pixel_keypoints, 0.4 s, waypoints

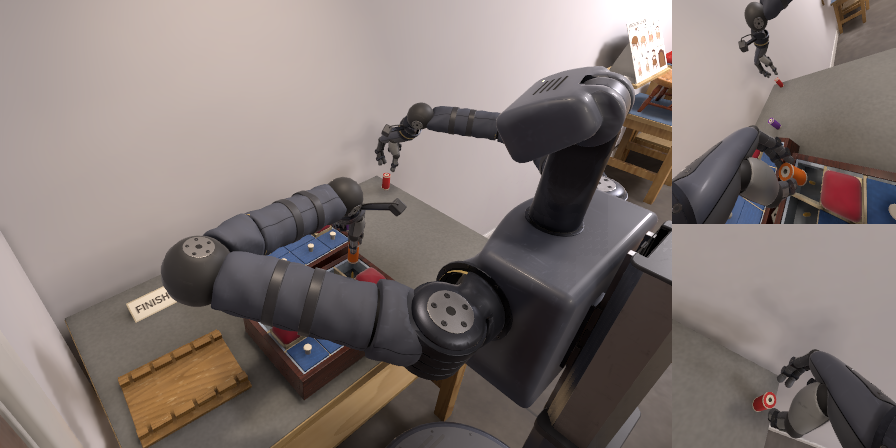R 164 -191 1387, 0 80 60, -54 -50 67, 38, tips 15 20 125, 24 73 126, 6 74 125, -10 40 66, -22 39 60. L 42 44 996, 0 80 61, -13 60 -79, 17, tips 15 -29 125, 25 -61 126, 6 -62 126, -10 -43 56, -22 -41 51. Base. Camera 776, 0 -80 -60

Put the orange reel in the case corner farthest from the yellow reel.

R553359502555416505546407501t500499499i500500500m500500500r500500500l500501499 L519462500516532506518523494t501487497i498507498m501505498r500501500l500500500 B500500500
